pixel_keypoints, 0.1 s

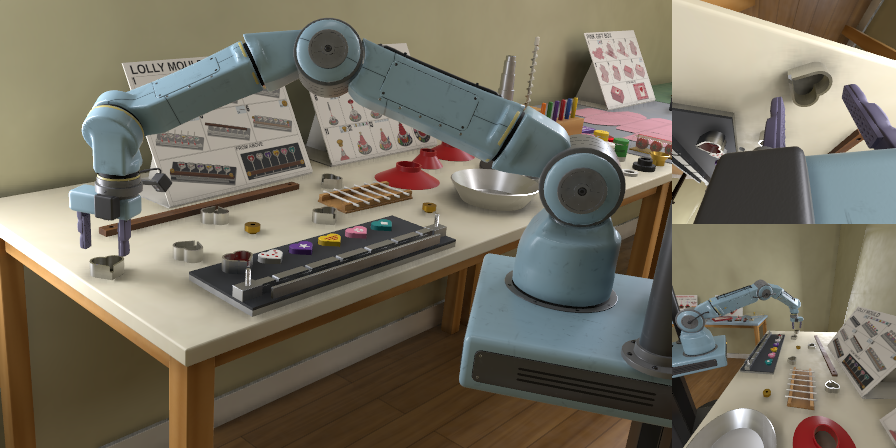R -334 36 1213, -7 94 34, -95 -17 28, 58. Base. Camera 1303, 7 -94 -34

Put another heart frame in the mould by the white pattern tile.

R282427502305544502262531502 B500500500
